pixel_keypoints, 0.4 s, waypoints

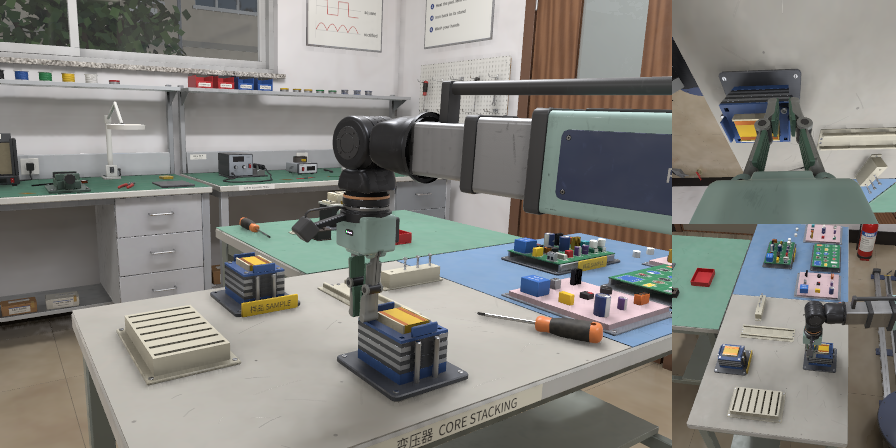R 38 116 764, -1 98 19, -53 -17 83, 13. Base. Camera 343, 2 -98 -19

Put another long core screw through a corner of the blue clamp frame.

R530466510535596510523588510 B500500500
